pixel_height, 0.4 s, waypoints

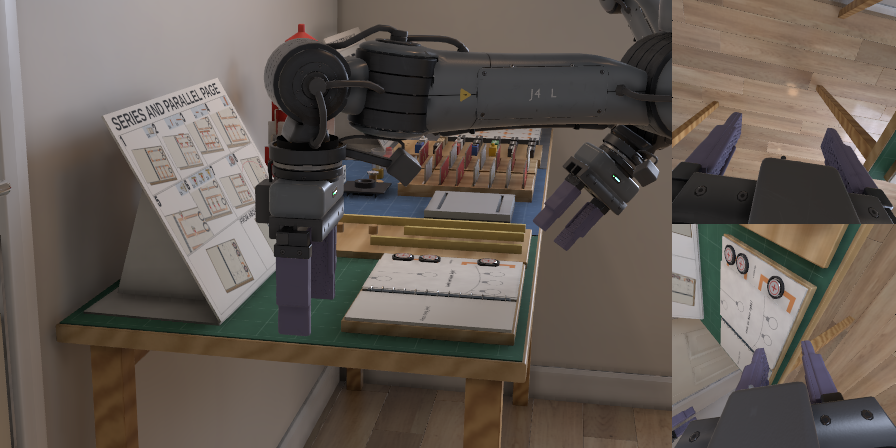R 311 380 1434, -66 75 -11, 69 65 32, 40. L -25 319 936, 0 100 0, 20 0 98, 94. Base. Camera 466, 0 25 97, 100 0 0

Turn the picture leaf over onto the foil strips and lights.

R584190141500500500530 L307302146 B500500500
